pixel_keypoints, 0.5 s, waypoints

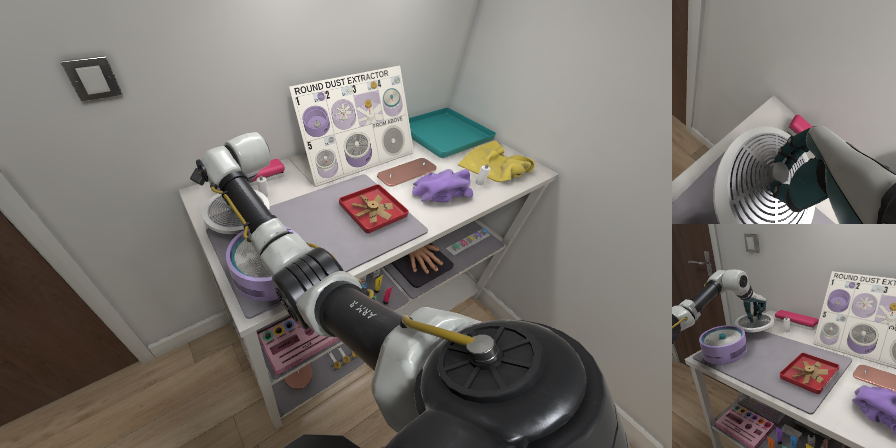R -259 -53 823, -4 72 69, -62 -56 55, 21, tips 15 28 124, 25 64 125, 6 63 125, -9 40 58, -21 40 53. Base. Head -47 42. Camera 1425, 4 -72 -69

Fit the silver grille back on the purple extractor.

R394389375407461392402453384t503527491i497486495m500488495r499502497l500501498 B500500500 E501500
